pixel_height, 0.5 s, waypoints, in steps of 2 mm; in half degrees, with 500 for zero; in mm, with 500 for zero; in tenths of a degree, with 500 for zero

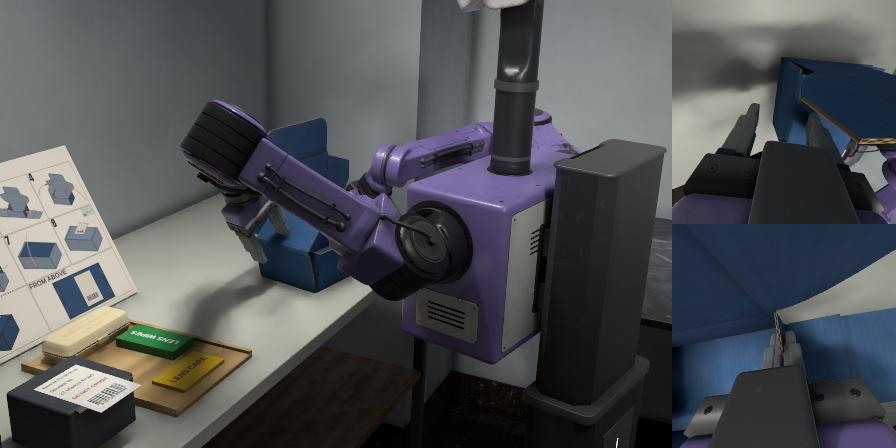R 17 594 1673, -47 80 37, 62 0 78, 6. L -117 539 1458, 31 86 39, 55 -50 67, 62. Base. Camera 1475, 0 33 95, 100 -1 0

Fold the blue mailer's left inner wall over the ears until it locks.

R340232439499500499494 L290238463482500514501 B500500500
